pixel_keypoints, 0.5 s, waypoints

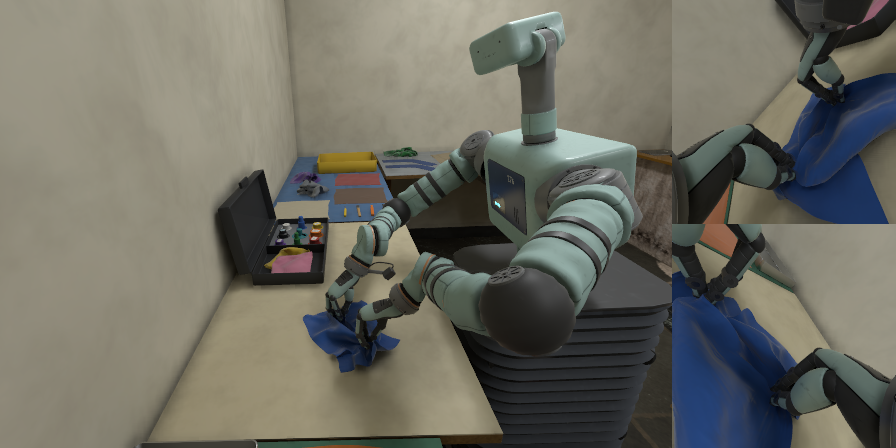R 12 226 864, 3 93 38, -90 19 -40, 0, tips 12 34 104, 18 42 105, 4 40 105. L 70 246 741, -9 92 38, 100 9 3, 0, tips 11 -37 104, 18 -42 105, 3 -42 107. Base. Camera 548, -4 -93 -38

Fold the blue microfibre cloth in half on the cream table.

R503562501508623501501627501t507539474i496472483m501487492 L538591495536664495526663496t508463474i496528482m503519488 B500500500
